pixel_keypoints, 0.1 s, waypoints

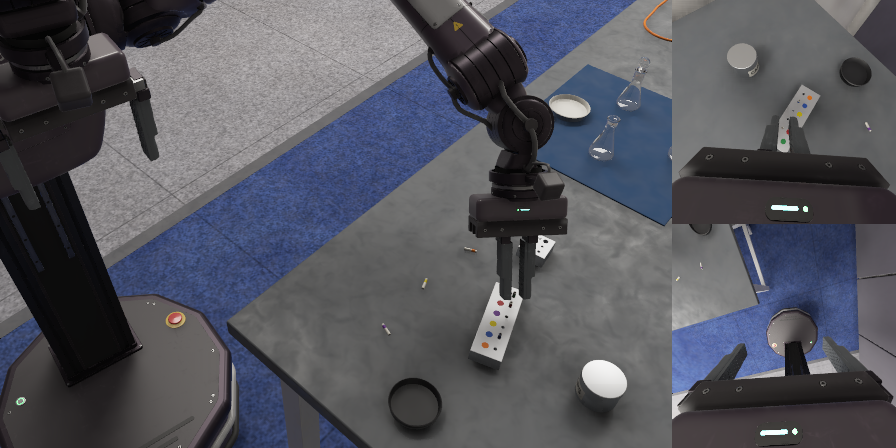R -238 -53 632, 0 69 73, -81 42 -40, 110. L 228 82 828, 3 98 20, -100 4 -3, 14. Camera 715, 0 -69 -72

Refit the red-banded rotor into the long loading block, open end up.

R217257500317380500188457500 L673401462642549462700544464
